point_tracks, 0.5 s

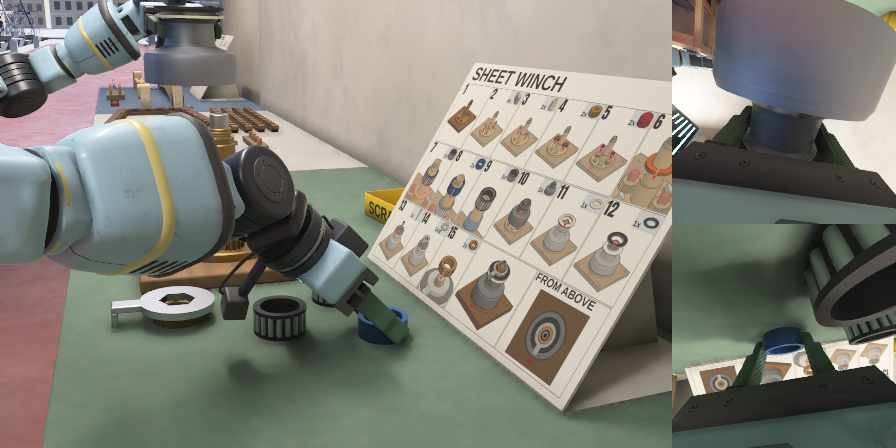R 45 98 721, 62 60 51, -46 -25 85, 51. L -245 -325 1167, 47 44 -77, 88 -11 47, 81. Base. Camera 1110, 1 -96 -27
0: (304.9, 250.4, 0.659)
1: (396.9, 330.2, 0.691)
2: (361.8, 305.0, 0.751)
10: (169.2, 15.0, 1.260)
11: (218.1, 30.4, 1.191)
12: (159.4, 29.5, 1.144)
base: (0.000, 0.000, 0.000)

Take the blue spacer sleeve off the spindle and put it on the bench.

0: (304.2, 250.2, 0.658)
1: (403.7, 335.1, 0.679)
2: (354.7, 300.4, 0.761)
10: (168.5, 13.6, 1.259)
11: (214.6, 28.3, 1.187)
12: (161.6, 27.5, 1.145)
